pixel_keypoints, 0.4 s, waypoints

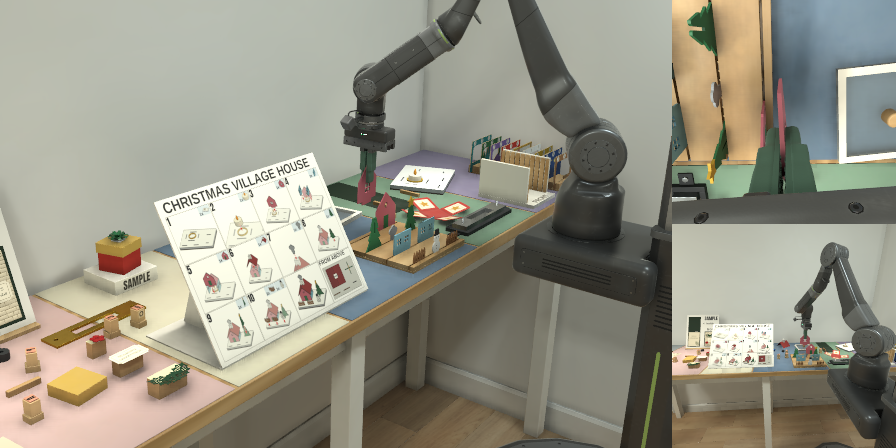R 73 -110 1990, -4 93 35, -84 -22 49, 2. Base. Camera 1580, 2 -94 -34

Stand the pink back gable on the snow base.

R550335567548406567542404565 B500500500
